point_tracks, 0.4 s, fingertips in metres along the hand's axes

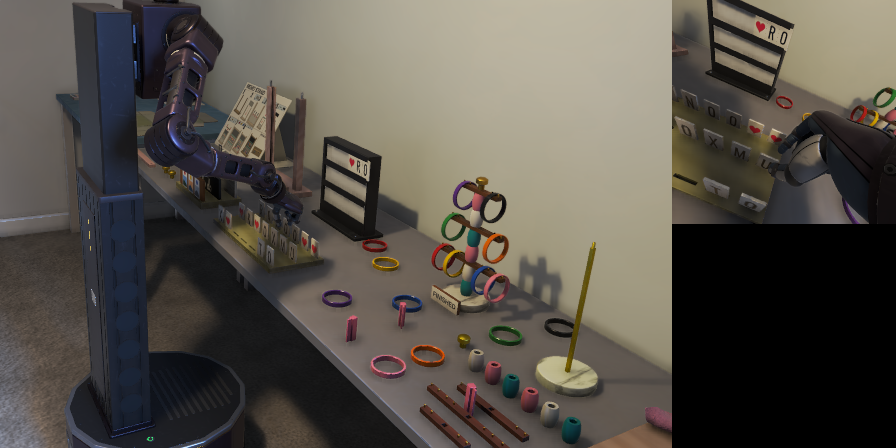R -132 -4 1781, -19 76 62, 91 -11 41, 7, tips 13 25 104, 13 53 106, 6 37 62, -8 34 55, -18 33 50. Base. Camera 738, 6 -94 -35
0: (291.0, 184.4, 1.706)
1: (278.9, 221.9, 1.775)
2: (288.9, 220.8, 1.787)
3 thumb: (0.013, 0.025, 0.104)
4 index: (0.013, 0.053, 0.106)
5 middle: (0.006, 0.037, 0.062)
6 ring: (-0.008, 0.034, 0.055)
7 little: (-0.018, 0.033, 0.050)
base: (0.000, 0.000, 0.000)

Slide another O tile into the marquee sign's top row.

0: (279.4, 199.8, 1.696)
1: (267.1, 237.2, 1.764)
2: (277.1, 236.0, 1.775)
3 thumb: (0.012, 0.025, 0.105)
4 index: (0.013, 0.054, 0.106)
6 ring: (-0.008, 0.034, 0.054)
7 little: (-0.017, 0.033, 0.049)
